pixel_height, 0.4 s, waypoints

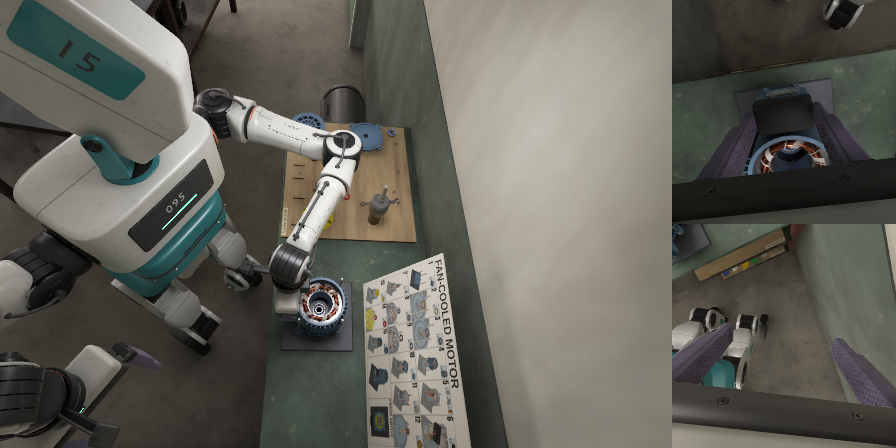R -285 662 6, 0 100 0, -52 0 -86, 128. L -36 871 237, -3 100 1, 1 -1 100, 71. Base. Camera 1019, 8 88 46, 100 -9 0

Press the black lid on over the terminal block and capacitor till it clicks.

R119402357 L287301129500500500492
